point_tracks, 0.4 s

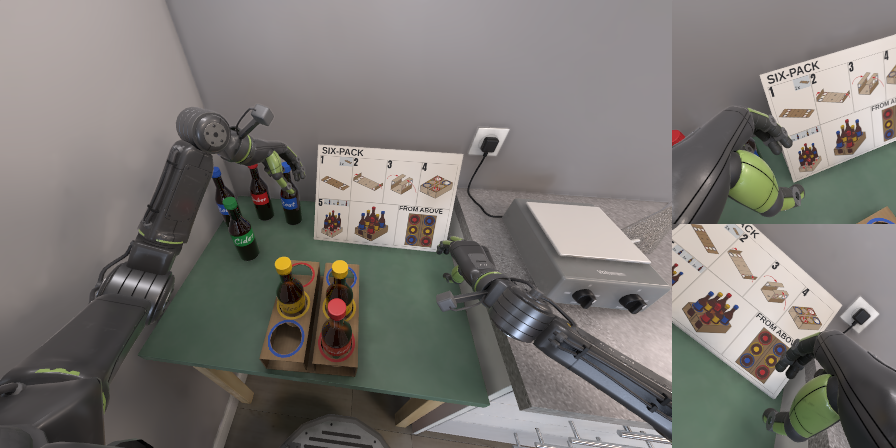R 266 95 600, -1 29 96, -1 -96 29, 44, tips 15 17 124, 24 76 125, 6 76 125, -10 40 66, -22 39 60. L -97 -99 589, 47 68 56, -17 69 -70, 44, tips 15 -18 125, 24 -76 125, 6 -76 125, -10 -40 66, -22 -39 60. Base. Head 6 45. Camera 625, 0 -71 -71
0: (471.3, 253.8, 0.485)
1: (446.6, 275.6, 0.591)
2: (442.9, 249.2, 0.610)
3: (0.015, 0.017, 0.124)
4: (0.024, 0.076, 0.125)
5: (0.006, 0.076, 0.125)
6: (-0.010, 0.040, 0.066)
7: (-0.022, 0.039, 0.060)
10: (261.9, 137.1, 0.522)
11: (290.1, 189.2, 0.567)
12: (297.7, 173.9, 0.611)
13: (0.015, -0.018, 0.125)
14: (0.024, -0.076, 0.125)
15: (0.006, -0.076, 0.125)
16: (-0.010, -0.040, 0.066)
17: (-0.022, -0.039, 0.060)
base: (0.000, 0.000, 0.000)
head: (0.106, 0.784)

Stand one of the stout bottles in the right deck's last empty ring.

0: (471.4, 254.0, 0.485)
1: (446.8, 275.7, 0.591)
2: (443.0, 249.3, 0.609)
7: (-0.021, 0.039, 0.060)
10: (255.9, 123.7, 0.567)
11: (283.1, 172.3, 0.617)
12: (288.7, 159.0, 0.661)
13: (0.015, -0.017, 0.125)
16: (-0.010, -0.041, 0.066)
17: (-0.021, -0.039, 0.059)
